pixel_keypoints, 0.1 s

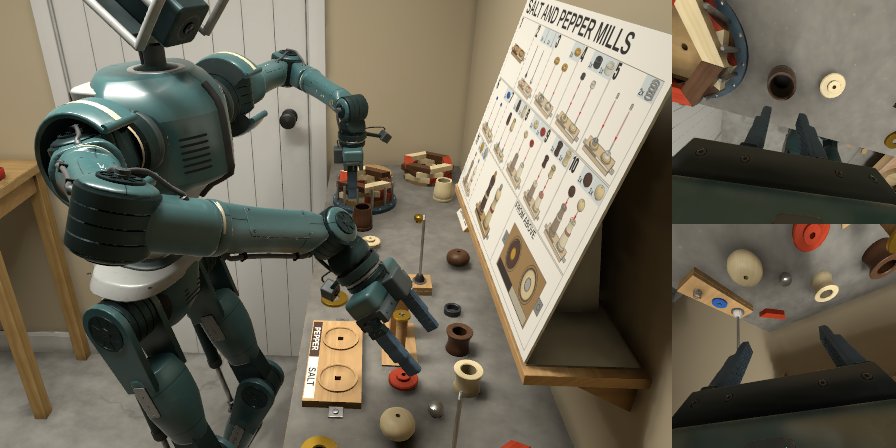R 122 173 790, 63 77 11, 38 -42 82, 94. L 40 -86 1378, 1 89 45, 3 45 -89, 36. Base. Camera 662, 0 -89 -45

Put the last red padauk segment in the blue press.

R558605536581741511625682485 L515380500516455500514442500 B500500500
